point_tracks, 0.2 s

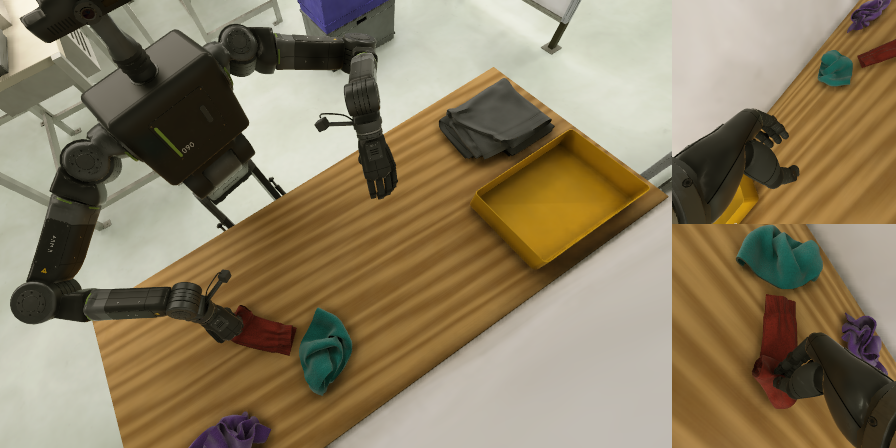R -299 282 940, -13 19 97, 72 69 -4, 0, tips 15 36 126, 22 51 126, 4 52 126, -12 47 121, -27 49 109. L 94 -103 824, 14 40 91, -23 -88 42, 45, tips 15 -17 125, 21 -77 125, 4 -77 125, -13 -76 121, -27 -79 109. Base. Camera 1786, -14 -40 -91
0: (225.9, 322.5, 0.823)
1: (231.9, 315.4, 0.941)
2: (236.7, 320.2, 0.940)
3: (0.015, 0.036, 0.126)
4: (0.022, 0.051, 0.126)
5: (0.004, 0.052, 0.126)
6: (-0.012, 0.047, 0.121)
7: (-0.027, 0.049, 0.109)
10: (369.1, 156.2, 0.716)
11: (367.6, 173.4, 0.838)
12: (374.5, 193.9, 0.811)
13: (0.015, -0.017, 0.125)
14: (0.021, -0.077, 0.125)
15: (0.004, -0.077, 0.125)
16: (-0.013, -0.076, 0.121)
17: (-0.027, -0.079, 0.109)
base: (0.000, 0.000, 0.000)

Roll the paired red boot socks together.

0: (233.7, 327.0, 0.823)
1: (234.2, 318.0, 0.938)
2: (239.5, 322.2, 0.940)
3: (0.016, 0.053, 0.120)
4: (0.020, 0.042, 0.123)
5: (0.004, 0.048, 0.124)
10: (369.4, 156.2, 0.715)
11: (367.8, 173.6, 0.838)
12: (374.6, 193.9, 0.810)
13: (0.015, -0.016, 0.124)
14: (0.021, -0.076, 0.125)
15: (0.005, -0.077, 0.125)
16: (-0.013, -0.077, 0.122)
17: (-0.028, -0.079, 0.110)
